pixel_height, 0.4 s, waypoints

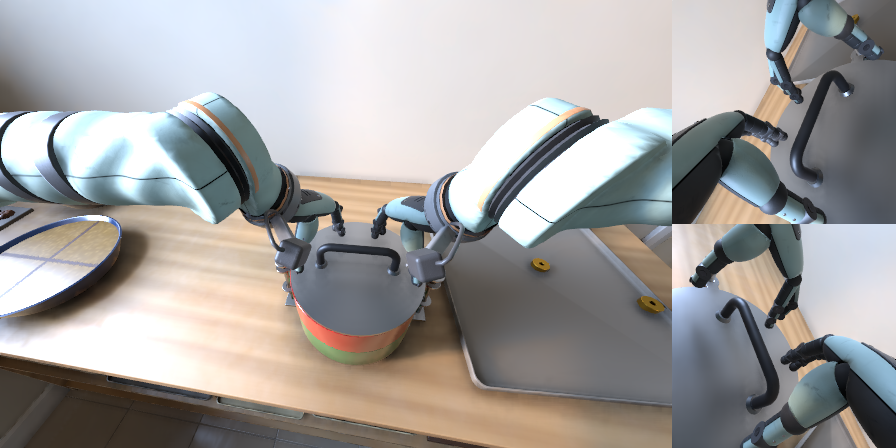R 81 258 211, 0 100 0, -39 0 92, 81, tips 12 -9 104, 20 85 105, 5 87 105. L -28 259 225, -1 100 0, -59 0 -81, 80, tips 13 6 104, 20 -84 106, 5 -88 105. Base. Head 4 29. Camera 412, -1 69 72, 100 2 0

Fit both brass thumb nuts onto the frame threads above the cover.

R394201176500496500470t500516501i500486500m500484500 L317198176500486499470t500486500i500514499m500516500 B500500500 E500501
